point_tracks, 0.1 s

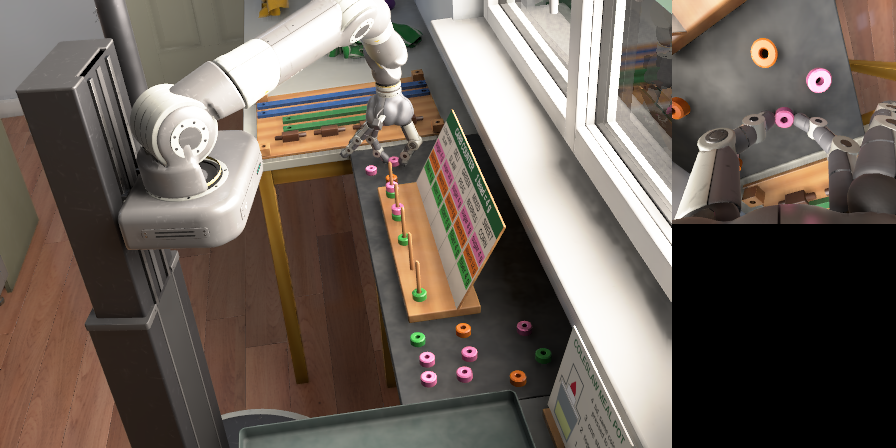R 144 -169 2093, 11 82 56, -90 -16 40, 24, tips 0 -24 176, 30 120 161, 0 23 178, -30 122 159. Camera 1083, -11 -82 -56
0: (389.3, 112.2, 2.026)
1: (401.0, 156.4, 2.085)
2: (384.6, 154.1, 2.102)
3: (0.000, -0.024, 0.176)
4: (0.030, 0.120, 0.161)
5: (0.000, 0.023, 0.178)
6: (-0.030, 0.122, 0.159)

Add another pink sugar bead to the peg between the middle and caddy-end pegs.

0: (389.3, 112.2, 2.026)
1: (398.0, 156.0, 2.088)
2: (387.4, 154.5, 2.099)
3: (0.000, -0.019, 0.174)
4: (0.030, 0.112, 0.167)
5: (0.000, 0.015, 0.176)
6: (-0.030, 0.114, 0.165)
